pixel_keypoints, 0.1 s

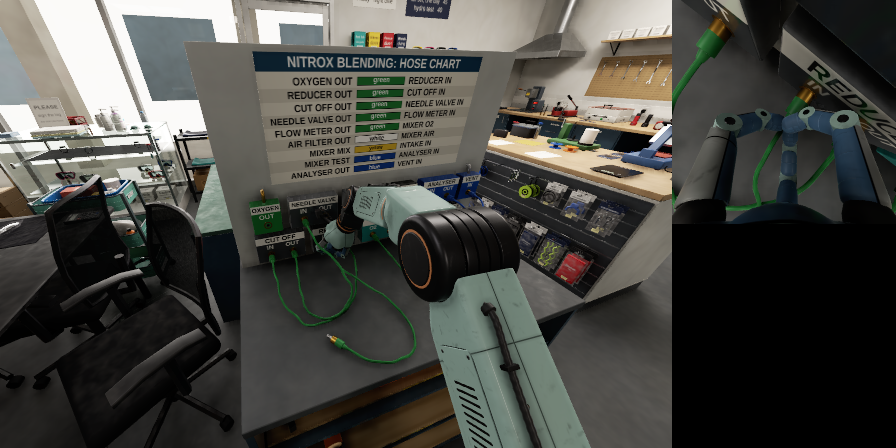R -25 92 804, -34 58 74, 87 -11 49, 0, tips 0 -6 135, 8 2 129, -1 9 135. Base. Head -17 32. Camera 562, 0 -85 -52

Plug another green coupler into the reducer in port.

R504508509486539503496536514t500521480i482492484m523478470 B500500500
